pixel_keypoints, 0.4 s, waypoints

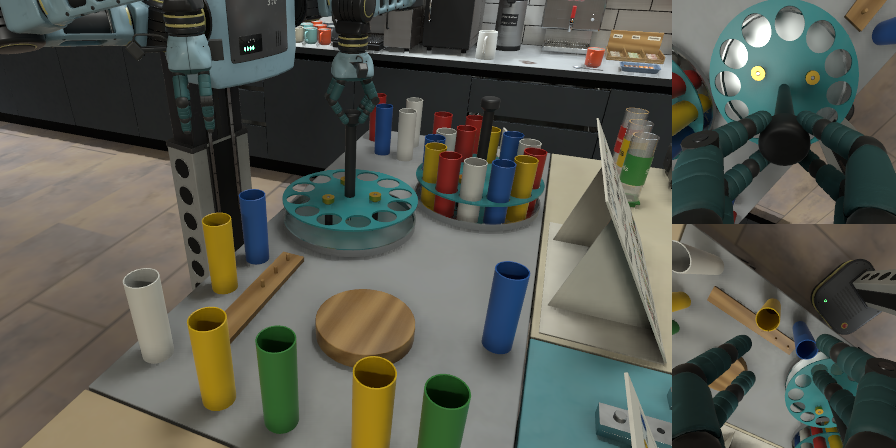R -232 -179 840, 0 87 50, -24 -49 84, 54, tips 18 -35 131, 19 35 131, -19 35 131, -19 -35 131. L 33 -232 1073, 0 87 50, -98 9 -17, 20, tips 19 18 129, 19 -18 130, -19 -17 129, -19 18 130. Base. Camera 593, 0 -87 -50

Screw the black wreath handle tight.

R352228500362349503362331498t500500500i500500500m500500500r500501500 L516251500510336510518339489t500484493i500528486m500527486r500472486 B500500500
